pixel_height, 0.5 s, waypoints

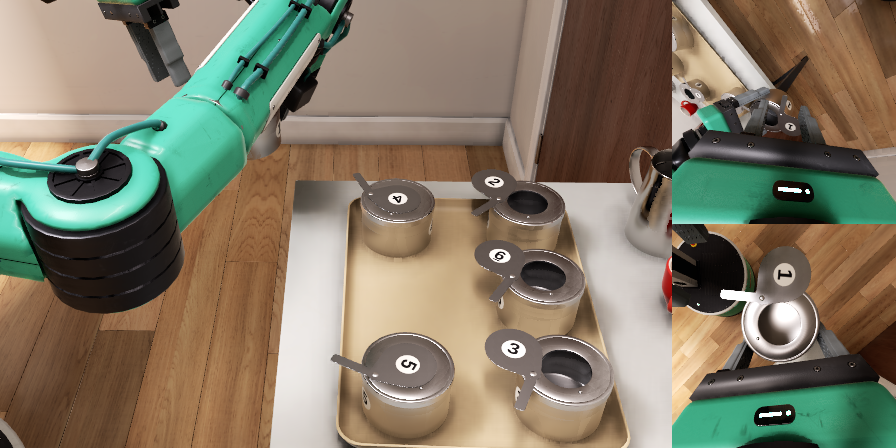R -100 537 859, -34 91 26, 59 -1 81, 86. L -196 461 856, 31 94 -12, -60 30 74, 45. Camera 663, 0 63 78, 100 0 0

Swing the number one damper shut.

R255125126500500500490 L183104160500501500476
